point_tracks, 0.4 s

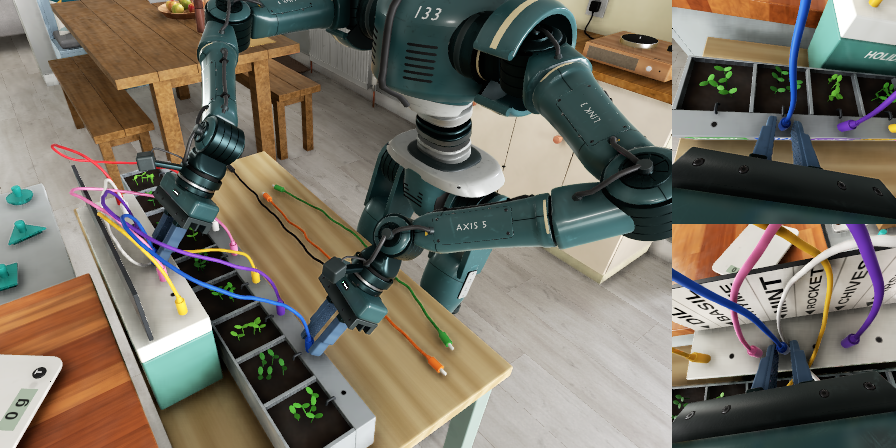R -287 47 764, -51 85 14, -64 -48 60, 18. L -34 178 728, -60 76 24, -41 -55 72, 22. Base. Camera 673, 0 -79 -61
0: (192.1, 188.4, 0.747)
1: (161.8, 258.3, 0.753)
2: (152.2, 246.2, 0.775)
10: (360.9, 281.8, 0.698)
11: (308.0, 329.2, 0.743)
12: (318.4, 349.3, 0.712)
base: (0.000, 0.000, 0.000)

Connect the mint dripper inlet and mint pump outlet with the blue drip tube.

0: (196.6, 187.4, 0.751)
1: (167.0, 257.8, 0.755)
2: (156.2, 244.3, 0.780)
10: (360.9, 282.1, 0.699)
11: (308.0, 329.5, 0.743)
12: (318.4, 349.6, 0.713)
